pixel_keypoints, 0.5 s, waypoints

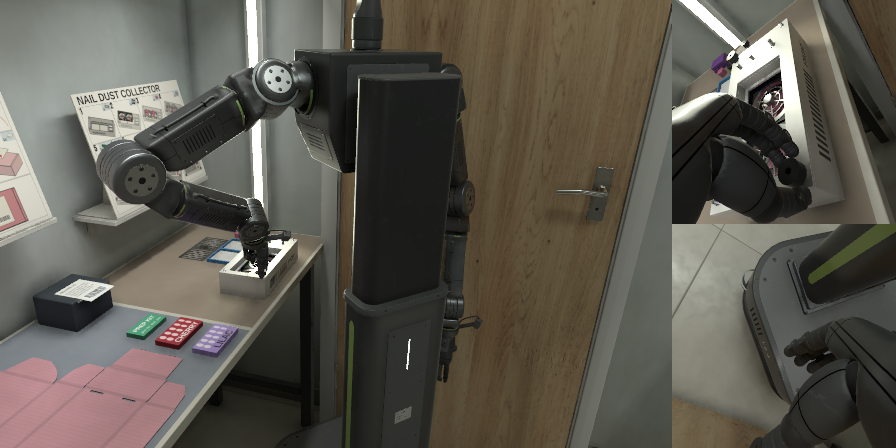R 327 403 1438, 28 59 75, -44 78 -45, 81, tips 13 -10 103, 18 89 104, 3 90 105, -11 90 102, -24 88 86. L -185 117 1246, -1 93 36, 8 36 -93, 24, tips 13 -21 104, 20 -58 105, 5 -57 106, -8 -33 55, -18 -32 49. Base. Camera 1400, 2 -93 -36

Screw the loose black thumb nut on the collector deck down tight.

R607681500617683500605730500t500500500 L424502500425573504426563497t500495500i500506500m500506500l500500501
